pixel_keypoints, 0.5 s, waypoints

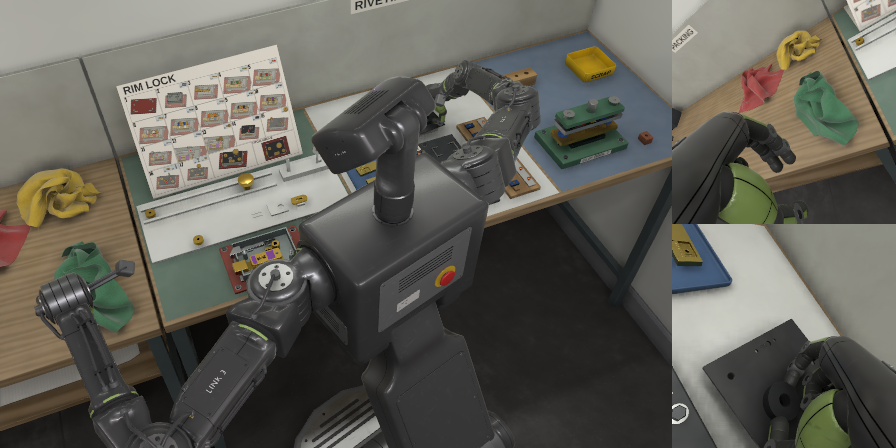R 260 -294 1979, 3 65 76, -76 -48 45, 16, tips 17 25 107, 20 68 108, 7 44 64, -10 41 57, -22 41 52. L -456 169 1271, 3 64 77, 60 60 -53, 36, tips 15 -21 125, 24 -72 126, 6 -72 126, -10 -40 66, -22 -39 60. Base. Camera 2169, -2 -65 -76

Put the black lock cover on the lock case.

R594288495593341497587336494t502520491i501482491m500500499r499502499l500501499 L229579500258654499243620501i500500500m500500500r500500500l500500500 B500500500
